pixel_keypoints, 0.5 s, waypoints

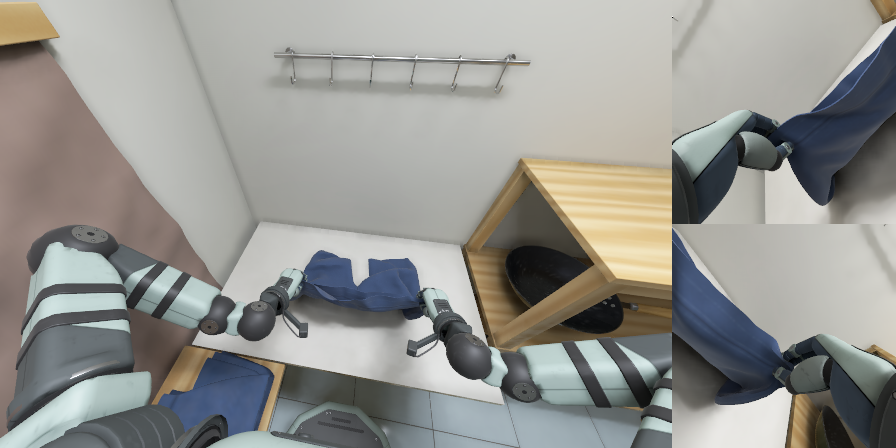R 228 213 592, 3 41 91, 4 -91 41, 0, tips 15 42 101, 20 53 107, 5 51 106, -10 43 103. L -99 174 623, 10 42 90, -24 89 -39, 0, tips 14 -44 99, 20 -51 105, 5 -48 105, -10 -43 102. Base. Head 9 46. Camera 779, 0 -70 -72

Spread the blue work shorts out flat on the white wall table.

R602633511585644506584632507t504529479i497472485m499485493r500500500 L451590495463609490466598491t504476483i496525487m499512493
